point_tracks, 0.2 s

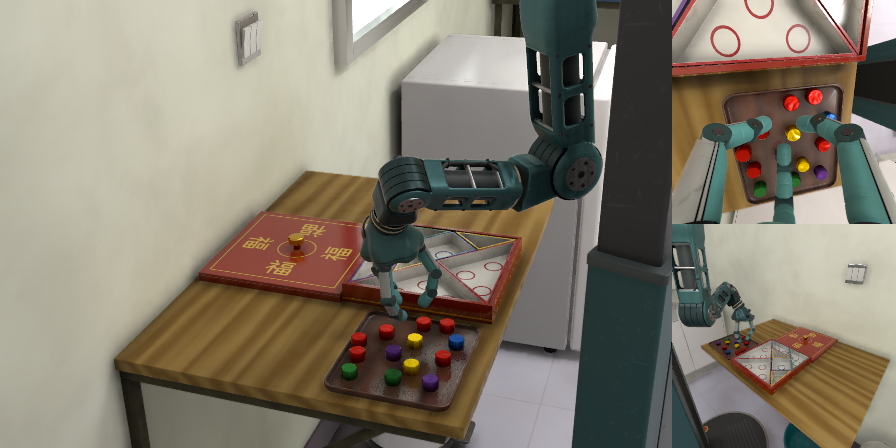R 111 125 1473, 24 86 45, 57 26 -78, 35, tips 0 -26 152, 23 13 152, -22 13 152. Base. Camera 820, -4 -90 -43
0: (389.5, 237.2, 1.419)
1: (394.7, 296.2, 1.495)
2: (416.3, 307.5, 1.452)
3: (0.000, -0.026, 0.152)
4: (0.023, 0.013, 0.152)
5: (-0.022, 0.013, 0.152)
base: (0.000, 0.000, 0.000)

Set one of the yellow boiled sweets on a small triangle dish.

0: (395.5, 255.4, 1.400)
1: (401.1, 314.6, 1.475)
2: (425.1, 324.8, 1.434)
4: (0.022, 0.013, 0.152)
